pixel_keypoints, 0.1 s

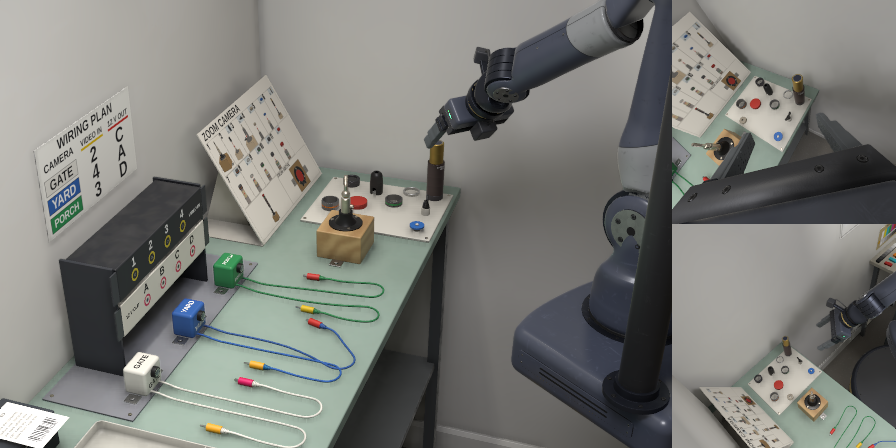R 211 -157 1736, -27 34 90, 91 -22 35, 90. Camera 912, 0 -87 -49

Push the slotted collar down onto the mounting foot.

R635317517589364519626375507
